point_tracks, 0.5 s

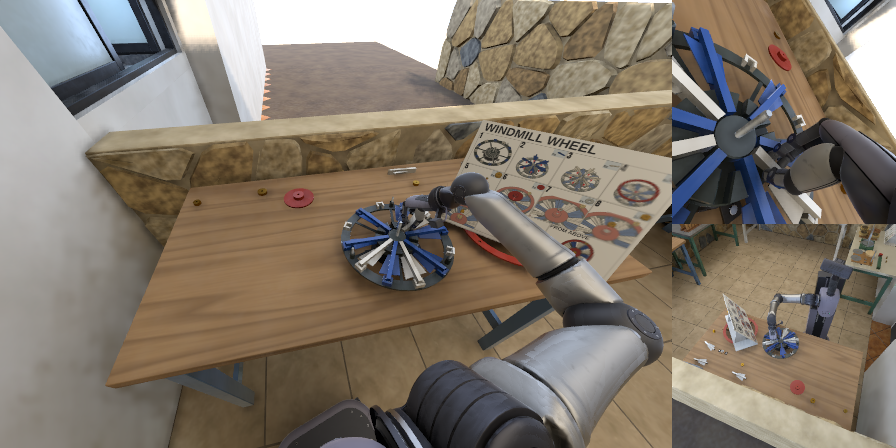R 209 -1 646, -1 69 72, -62 -57 54, 8, tips 13 26 105, 21 46 107, 5 47 105, -8 36 47. Base. Head -26 46. Camera 537, 0 -70 -72
0: (419.2, 189.2, 0.559)
1: (411.5, 225.4, 0.638)
2: (403.8, 219.9, 0.653)
3: (0.013, 0.026, 0.105)
4: (0.021, 0.046, 0.107)
5: (0.005, 0.047, 0.105)
6: (-0.008, 0.036, 0.047)
base: (0.000, 0.000, 0.000)
head: (-0.448, 0.798)

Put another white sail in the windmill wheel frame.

0: (419.3, 188.7, 0.559)
1: (413.0, 226.1, 0.635)
2: (402.6, 218.5, 0.655)
3: (0.013, 0.025, 0.105)
4: (0.021, 0.055, 0.105)
5: (0.005, 0.055, 0.105)
6: (-0.008, 0.034, 0.052)
head: (-0.447, 0.798)
